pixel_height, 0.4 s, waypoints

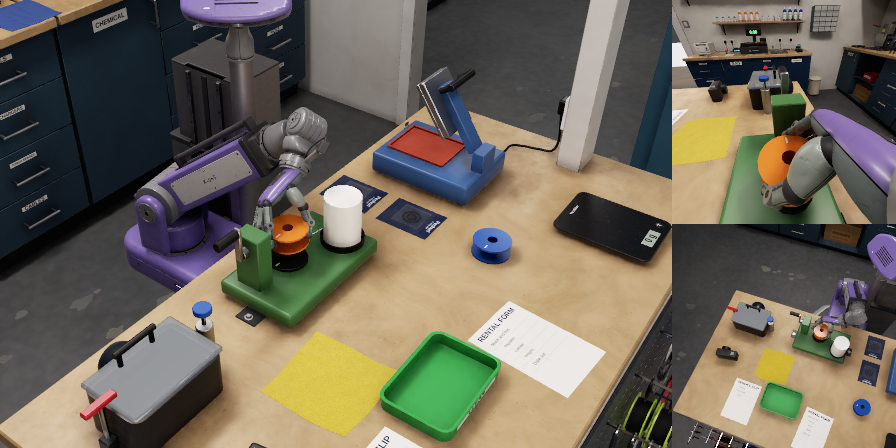R -82 986 1255, 30 78 -55, -87 -1 -48, 63, tips 16 8 122, 21 92 122, 4 80 123, -13 88 119, -28 83 106. Camera 1096, 1 60 80, 100 -1 0

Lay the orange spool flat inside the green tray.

R287216159500500500484t499518498i499491502m500487498r500497500l500500501
